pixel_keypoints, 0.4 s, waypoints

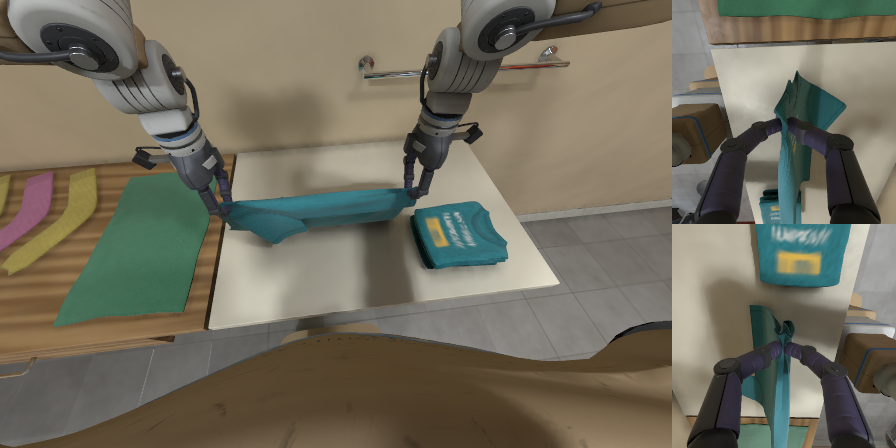R 158 -75 478, 0 54 84, 12 83 -54, 0, tips 0 -10 144, 0 7 144. L -219 -38 452, 0 54 84, -13 -84 53, 0, tips 0 9 144, 0 -7 144. Base. Head -7 57. Camera 1380, 0 -54 -84

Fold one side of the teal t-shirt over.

R603355401579434417581442423t500521488i500470481 L346384394384461414382469419t500479488i500530481
